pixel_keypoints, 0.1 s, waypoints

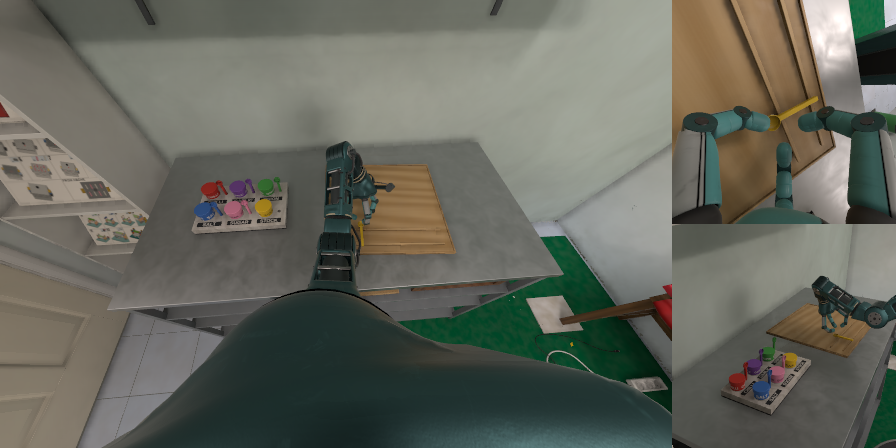R 90 -13 761, 10 86 49, -76 39 -53, 36, tips 0 -26 137, 23 13 136, -22 13 137. Base. Camera 689, 0 -54 -84

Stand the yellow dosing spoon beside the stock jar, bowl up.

R523450513530495509520502516t500500500i499499500m500500500 B500500500
